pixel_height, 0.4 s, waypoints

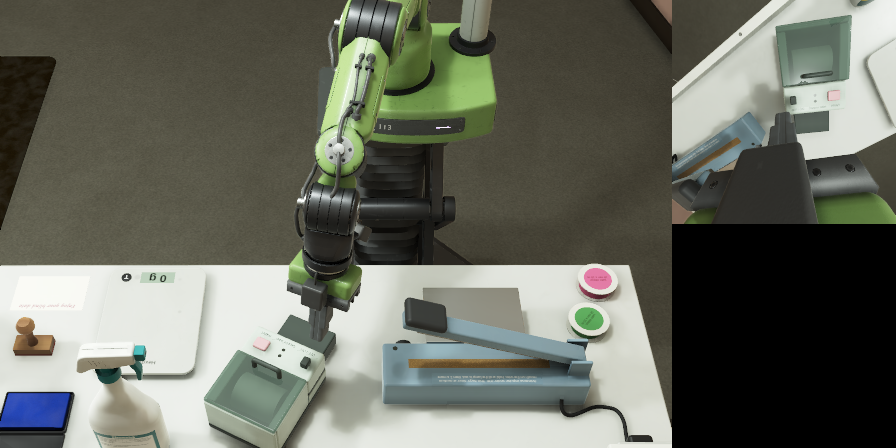R -38 1115 777, -10 98 -19, -91 -1 41, 0. Camera 1281, -1 75 66, 100 1 0

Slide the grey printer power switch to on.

R313349137495507501501
